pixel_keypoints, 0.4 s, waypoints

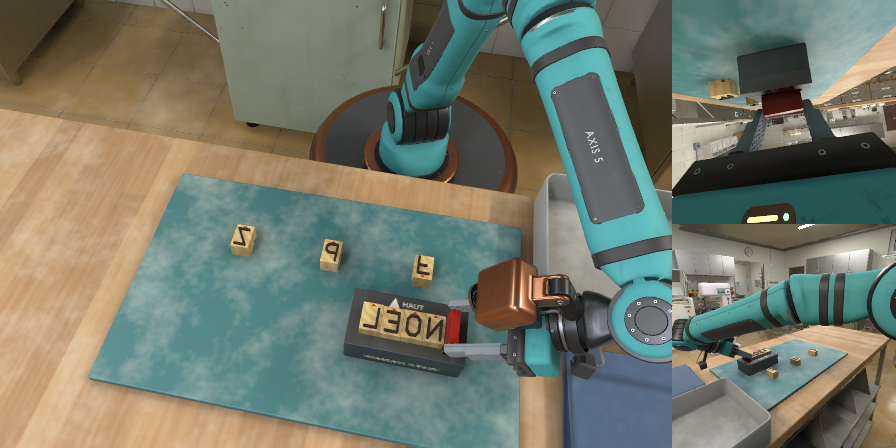R 157 133 705, -82 14 56, -21 84 -51, 51. Camera 745, 1 -57 -82

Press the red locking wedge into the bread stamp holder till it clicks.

R712645497621624500617689506
